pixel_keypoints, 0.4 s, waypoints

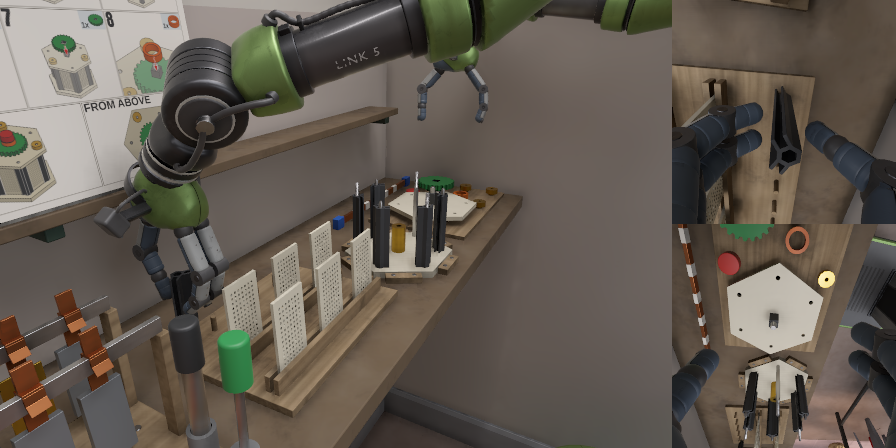R 236 -226 965, -4 98 17, 94 10 -32, 100, tips 0 -59 145, 12 58 147, -12 57 146. L -176 78 535, 0 93 38, -87 -18 46, 32, tips 0 25 145, 12 -24 146, -12 -24 147. Base. Camera 351, -3 -93 -36

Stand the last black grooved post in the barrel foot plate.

R618244500582334501645336499t500501500i500501500m500501500 L332453500333594495359607505t500493500i500505500m500507500 B500500500
